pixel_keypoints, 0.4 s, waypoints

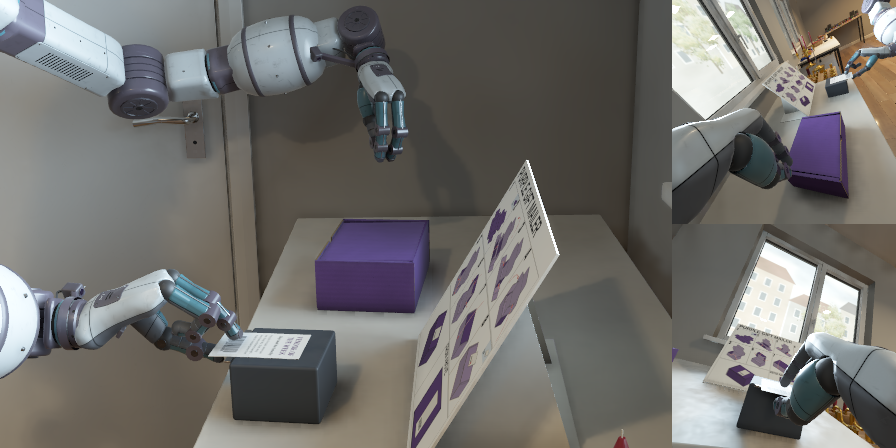R -146 146 1199, 84 51 21, 54 -68 -49, 8, tips 21 38 153, 23 78 155, 8 55 93. L 82 -131 1713, 3 100 8, -40 -6 92, 0, tips 21 -52 153, 30 -67 155, 6 -63 154. Base. Camera 543, -4 -96 -27

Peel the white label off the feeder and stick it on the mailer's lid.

R300601500379681499388663501t500503500i501497500m500500500 L542290500t500497499i500503500m500500500 B500500500
